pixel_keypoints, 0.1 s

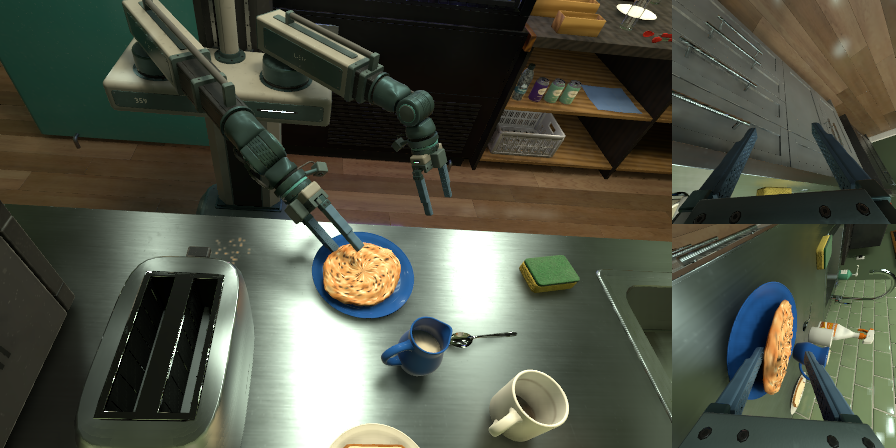R 22 48 755, 66 75 6, 45 -33 -83, 59. L 254 -56 990, 33 85 42, 66 -52 54, 80. Camera 1569, 10 -65 -76

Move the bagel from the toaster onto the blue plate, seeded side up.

R455448512489527506506506506 L589399500
